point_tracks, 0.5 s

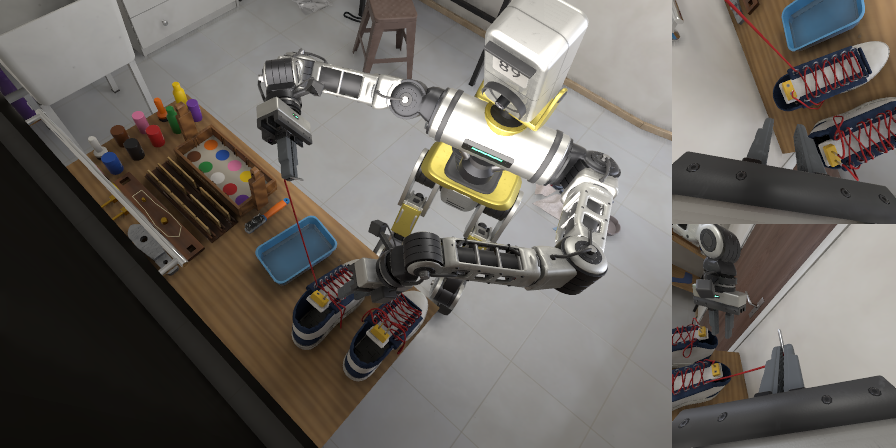R -84 -92 744, 11 94 -32, -49 -23 -84, 3. L 30 139 836, -54 43 72, 83 16 53, 28. Base. Camera 1859, 5 -49 -87
0: (283.4, 113.8, 0.782)
1: (292.0, 173.5, 0.754)
2: (284.5, 169.3, 0.735)
10: (387.9, 271.5, 0.749)
11: (359.7, 292.9, 0.849)
12: (340.2, 291.2, 0.823)
base: (0.000, 0.000, 0.000)

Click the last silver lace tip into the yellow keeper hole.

0: (283.5, 113.9, 0.782)
1: (291.5, 173.4, 0.753)
2: (285.0, 169.7, 0.736)
10: (388.0, 271.4, 0.749)
11: (359.7, 292.9, 0.849)
12: (340.2, 291.2, 0.823)
